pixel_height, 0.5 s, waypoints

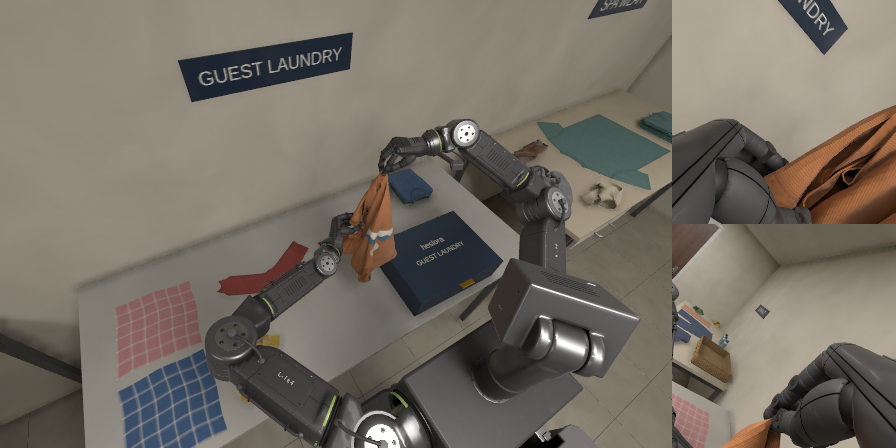R 148 504 595, -56 82 -11, -80 -58 -15, 0, tips 11 38 103, 18 40 105, 3 41 106, -11 38 102, -23 39 92. L 98 695 592, 87 10 49, 49 0 -87, 18, tips 13 -22 105, 17 -52 106, 4 -54 105, -10 -54 102, -23 -60 92. Base. Camera 1116, 4 77 64, 100 -5 0

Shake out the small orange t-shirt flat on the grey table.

R384170612t509540469i496475484m502485491r500500500l500501500 L357220421500500500482t499490500i500512499m500510500r500509500l500510500 B500500500
